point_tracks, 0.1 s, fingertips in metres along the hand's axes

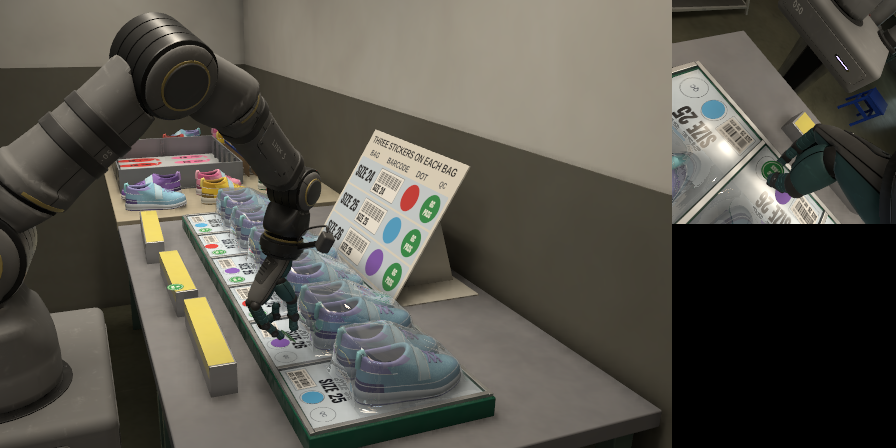R -75 157 1009, 37 82 43, -84 49 -22, 3, tips 13 28 105, 13 51 106, 5 37 63. Base. Camera 505, 1 -95 -30
0: (251.1, 263.5, 0.957)
1: (291.2, 323.4, 1.011)
2: (278.1, 331.5, 1.006)
3 thumb: (0.013, 0.028, 0.105)
4 index: (0.013, 0.051, 0.106)
5 middle: (0.005, 0.037, 0.063)
base: (0.000, 0.000, 0.000)

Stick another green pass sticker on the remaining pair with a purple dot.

0: (250.8, 263.3, 0.959)
1: (290.9, 323.2, 1.013)
2: (277.8, 331.2, 1.008)
base: (0.000, 0.001, 0.000)
